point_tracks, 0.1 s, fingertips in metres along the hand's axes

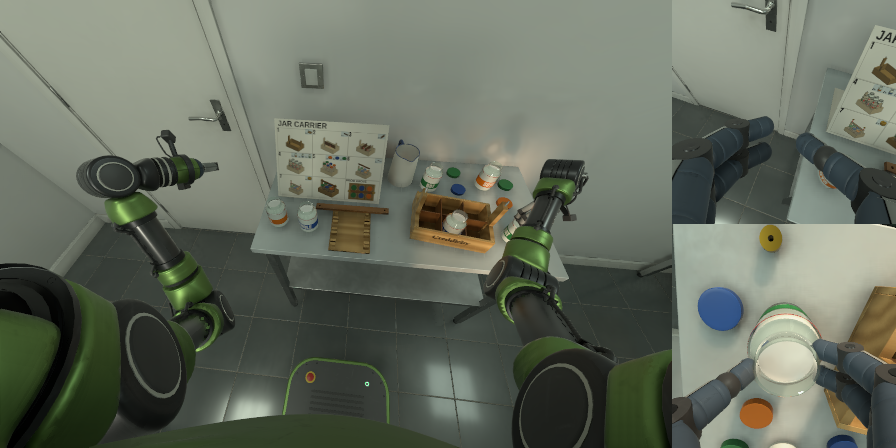R 652 -13 823, 0 56 83, -99 14 -9, 41, tips 0 -29 144, 12 30 146, -12 29 146. L -361 -150 658, -12 -26 96, 99 -13 9, 18, tips 0 18 145, 12 -17 147, -12 -17 147. Base. Head 6 55. Camera 788, 0 -57 -82
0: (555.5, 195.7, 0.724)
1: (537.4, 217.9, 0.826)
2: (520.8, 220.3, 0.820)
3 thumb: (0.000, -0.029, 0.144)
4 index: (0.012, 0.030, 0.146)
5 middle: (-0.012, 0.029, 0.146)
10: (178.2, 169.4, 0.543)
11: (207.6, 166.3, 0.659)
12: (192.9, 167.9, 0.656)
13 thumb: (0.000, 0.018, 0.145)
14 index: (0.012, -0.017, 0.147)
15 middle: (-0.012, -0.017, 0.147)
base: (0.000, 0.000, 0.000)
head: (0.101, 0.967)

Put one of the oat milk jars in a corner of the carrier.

0: (562.1, 189.1, 0.699)
1: (540.6, 213.4, 0.800)
2: (527.6, 215.3, 0.795)
3 thumb: (0.000, 0.003, 0.131)
4 index: (0.012, 0.001, 0.136)
5 middle: (-0.012, 0.002, 0.137)
10: (178.2, 169.4, 0.543)
11: (207.6, 166.3, 0.659)
12: (193.0, 167.9, 0.656)
base: (0.000, 0.000, 0.001)
